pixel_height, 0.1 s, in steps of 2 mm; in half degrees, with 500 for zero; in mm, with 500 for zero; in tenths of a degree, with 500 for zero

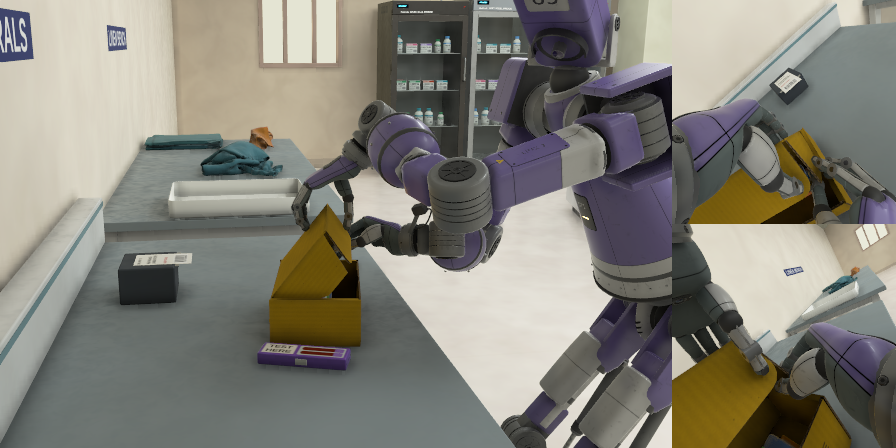R -1 390 1443, -93 31 -18, -25 -20 95, 0, tips 13 37 125, 20 52 126, 4 50 124, -12 45 120. L -22 341 1418, -2 100 0, 100 2 -3, 63, tips 14 -4 124, 21 -82 126, 4 -82 125, -12 -82 121. Base. Camera 1311, 0 24 97, 100 0 0

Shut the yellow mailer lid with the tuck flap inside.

R334243461500500500500t500522491i499485493m500499500 L322224483500500498493t501492501i500503500m500502500r500504500
